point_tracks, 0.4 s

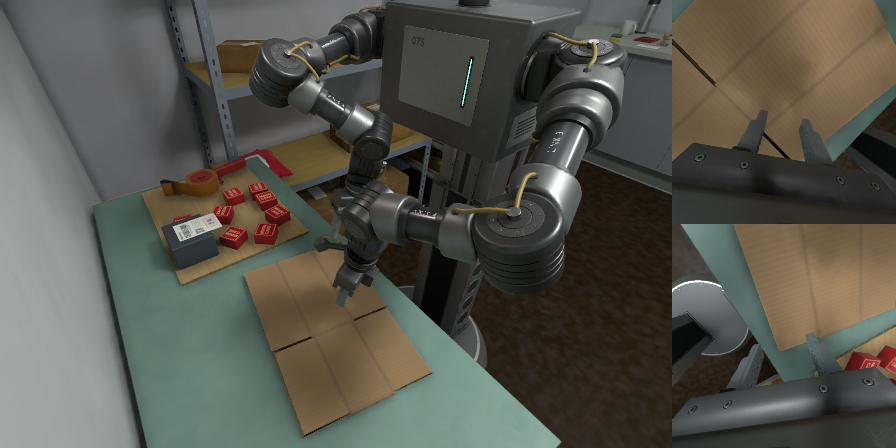R 28 21 951, -21 82 53, -90 5 -43, 60. L 25 157 822, -19 68 71, 48 -57 67, 45. Base. Camera 695, -2 -78 -62
0: (356.4, 191.7, 0.887)
1: (358.9, 230.1, 0.968)
2: (331.8, 231.8, 0.934)
10: (357.7, 259.9, 0.737)
11: (352.1, 281.9, 0.844)
12: (339.0, 301.8, 0.800)
base: (0.000, 0.000, 0.000)

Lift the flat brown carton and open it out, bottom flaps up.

0: (364.5, 206.2, 0.858)
1: (366.3, 244.4, 0.940)
2: (338.7, 246.7, 0.905)
10: (336.8, 278.0, 0.691)
11: (339.8, 292.8, 0.804)
12: (314.4, 305.9, 0.778)
